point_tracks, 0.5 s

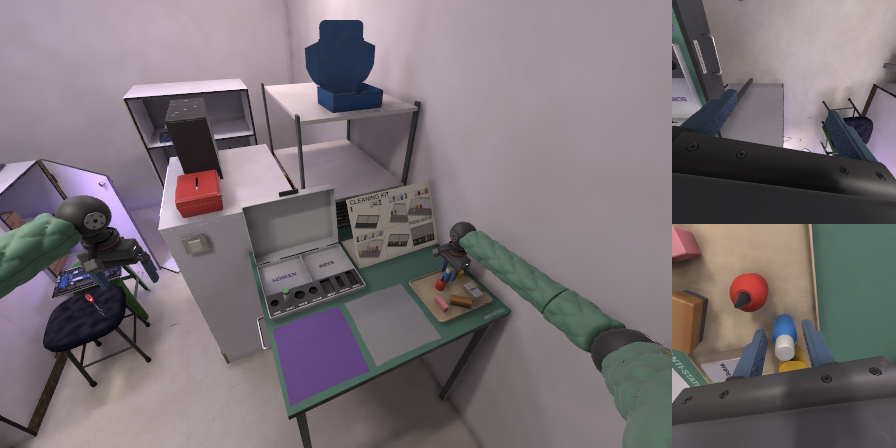R 450 200 1076, -1 79 61, -40 -56 72, 44. L -542 148 702, 0 80 61, -98 10 -14, 110. Base. Head -10 37. Camera 853, 0 -79 -61
0: (455.2, 251.0, 1.003)
1: (452.5, 278.4, 1.053)
2: (441.4, 267.3, 1.099)
10: (105.1, 245.2, 0.630)
11: (101.6, 282.6, 0.693)
12: (155.6, 276.0, 0.711)
base: (0.000, 0.000, 0.000)
head: (-0.174, 0.645)

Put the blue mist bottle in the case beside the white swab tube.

0: (455.6, 249.9, 0.999)
1: (450.7, 275.3, 1.058)
2: (443.6, 268.2, 1.087)
10: (105.3, 245.2, 0.630)
11: (101.7, 282.5, 0.694)
12: (155.7, 275.9, 0.712)
